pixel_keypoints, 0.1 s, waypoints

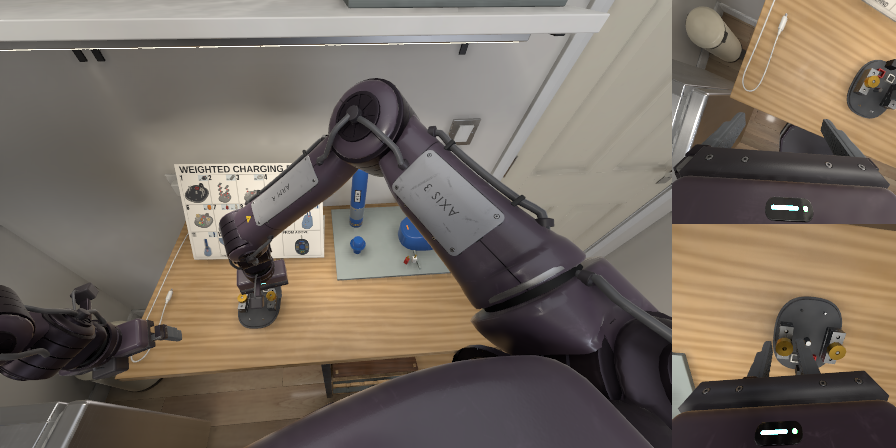R -176 191 659, -1 66 75, -97 19 -18, 33. L -388 251 495, -10 48 87, 92 -30 26, 110. Base. Camera 673, 0 -67 -75

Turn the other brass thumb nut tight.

R425569499438602495430605504 L265679500343663500272704500 B501500500
